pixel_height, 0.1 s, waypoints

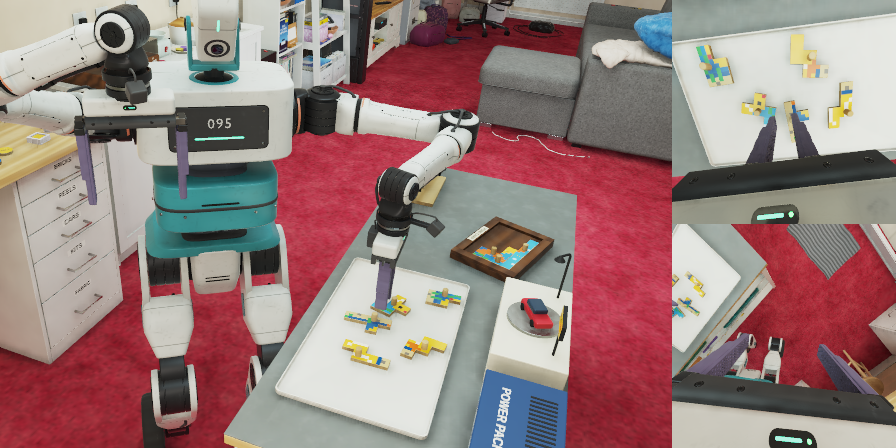R -286 478 898, 0 100 0, -96 0 -28, 128. L 152 764 1038, 0 100 0, -30 0 -96, 28. Base. Camera 825, 4 50 87, 100 -7 0

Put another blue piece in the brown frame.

R137191347500500500500 L376302055499500501500 B500500500
